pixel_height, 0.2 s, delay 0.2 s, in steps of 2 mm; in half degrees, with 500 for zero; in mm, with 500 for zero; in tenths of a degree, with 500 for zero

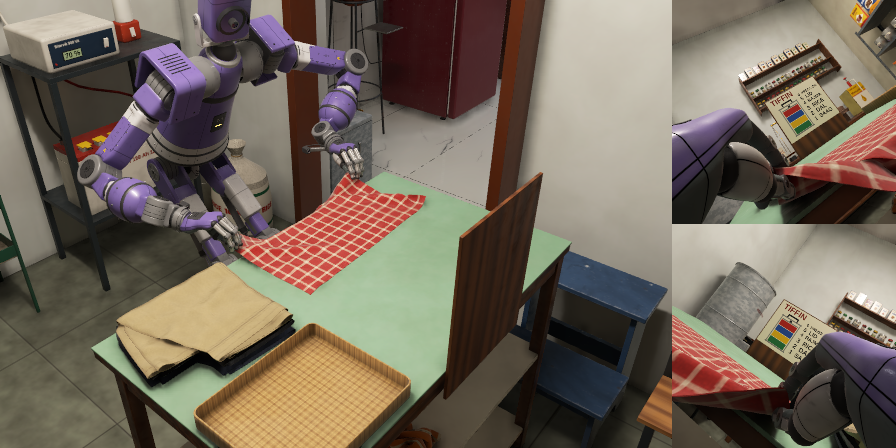R -277 938 1366, 65 72 -25, 67 -69 -26, 0, tips 16 47 121, 21 57 125, 4 57 124, -13 54 121. L 31 938 1720, 34 65 -68, -29 76 58, 0, tips 15 -49 124, 20 -64 126, 4 -60 126, -12 -51 120. Base. Camera 1766, -1 54 84, 100 2 0

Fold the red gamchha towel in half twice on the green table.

R232236425504504510500t501512495i499489496m500495498r500500500 L351169426516496508500t505468483i500521492m500511495r500501500 B500500500
